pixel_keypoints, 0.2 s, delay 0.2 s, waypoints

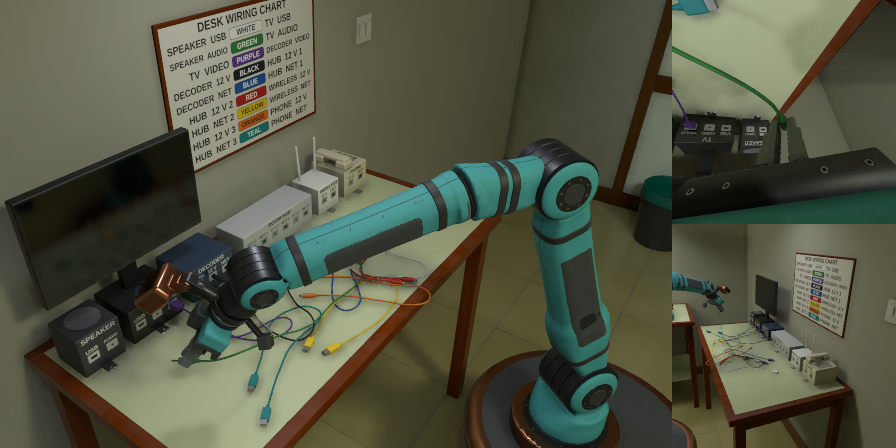R -264 236 1050, -61 67 43, -1 54 -84, 11. Base. Camera 915, 0 -84 -54

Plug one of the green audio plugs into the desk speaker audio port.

R376642505345690508341702517 B501500500
